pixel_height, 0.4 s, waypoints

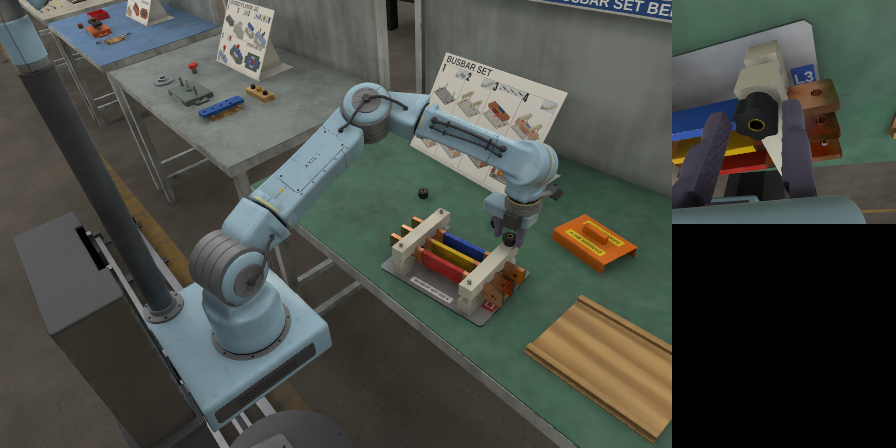R 300 719 765, 0 100 0, 67 0 -74, 40. Camera 824, -8 63 77, 99 12 0

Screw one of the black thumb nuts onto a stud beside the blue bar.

R517234106499391501500
